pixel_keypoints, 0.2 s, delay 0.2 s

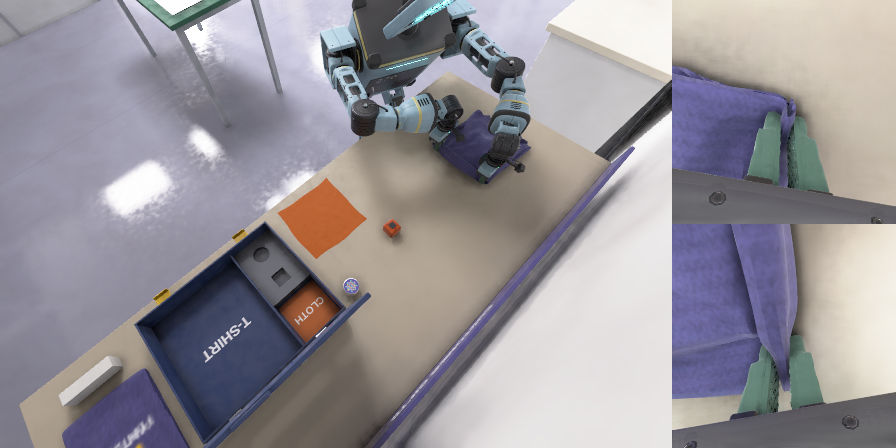R 426 -321 1282, 10 42 90, -73 65 -22, 10. L 574 -175 1201, 11 41 91, -72 66 -22, 8. Base. Camera 1850, -6 -45 -89

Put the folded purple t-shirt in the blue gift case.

R607353500602381499599385501 L657404500644434501647429499 B500500500
